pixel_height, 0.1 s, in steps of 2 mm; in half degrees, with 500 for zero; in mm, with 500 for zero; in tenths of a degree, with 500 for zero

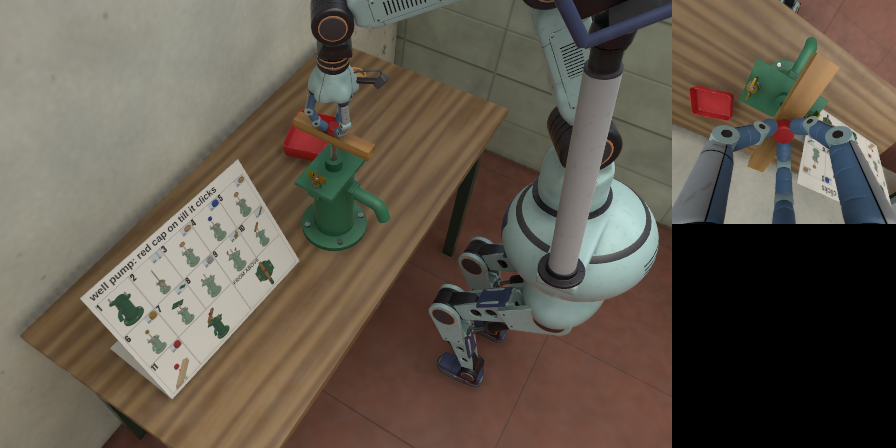R -6 838 874, 1 100 0, -54 1 -84, 19, tips 0 -17 146, 14 8 146, -17 9 146. Base. Camera 1897, 0 80 60, 100 0 0

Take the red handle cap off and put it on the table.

R333123531500500500485t500517491i479488486m525486485
